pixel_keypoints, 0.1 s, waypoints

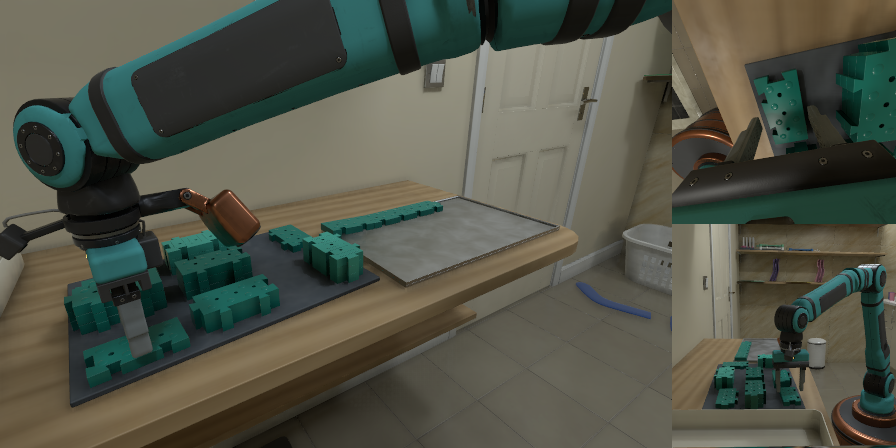R -245 127 438, 3 93 36, -60 -27 75, 65. Camera 316, -2 -93 -36

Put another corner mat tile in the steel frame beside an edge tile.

R277536515
